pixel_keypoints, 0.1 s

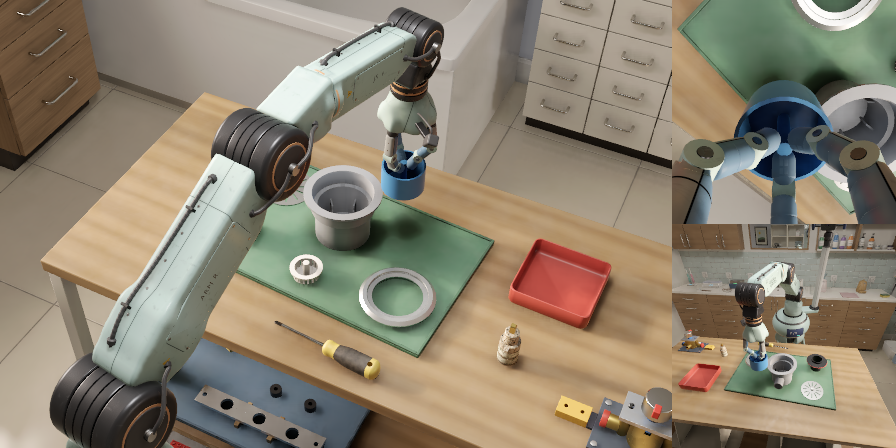R 116 -108 1631, 0 70 72, -99 -11 11, 7, tips 0 -12 147, 10 6 147, -9 5 147. Base. Camera 1277, 0 -70 -71

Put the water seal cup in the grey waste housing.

R541314498544398498533396498t500508497i490493495m509496496 B500500500
